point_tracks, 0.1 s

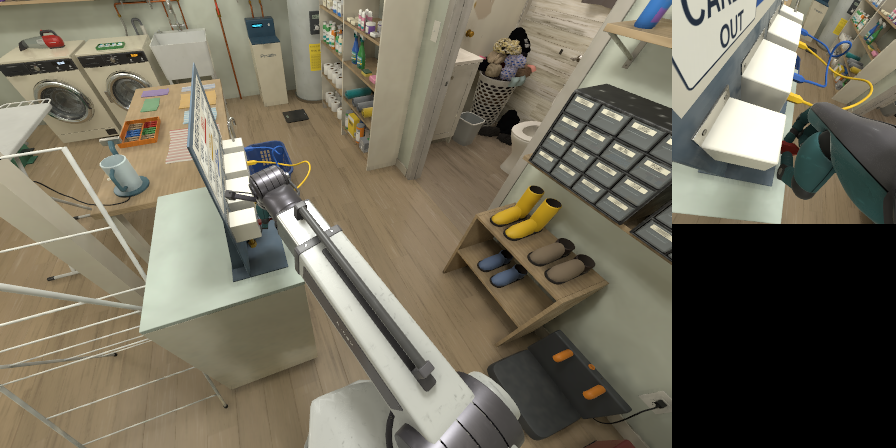R -215 1 779, -22 79 58, -8 -60 79, 0, tips 12 38 104, 19 61 103, 7 32 70, -8 29 64, -17 31 56. Base. Head 0 49. Camera 1682, 0 -66 -75
0: (265.6, 188.6, 0.710)
1: (262.4, 225.4, 0.771)
2: (263.3, 221.4, 0.787)
3: (0.012, 0.038, 0.104)
4: (0.019, 0.061, 0.103)
5: (0.007, 0.032, 0.070)
6: (-0.008, 0.029, 0.064)
7: (-0.017, 0.031, 0.056)
base: (0.000, 0.000, 0.000)
head: (0.000, 0.849)

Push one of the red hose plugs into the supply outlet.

0: (264.7, 187.8, 0.708)
1: (261.7, 225.1, 0.768)
2: (262.3, 221.0, 0.784)
3: (0.021, 0.060, 0.086)
4: (0.024, 0.041, 0.087)
6: (-0.008, 0.029, 0.063)
7: (-0.016, 0.031, 0.057)
base: (0.000, 0.000, -0.001)
head: (0.000, 0.847)
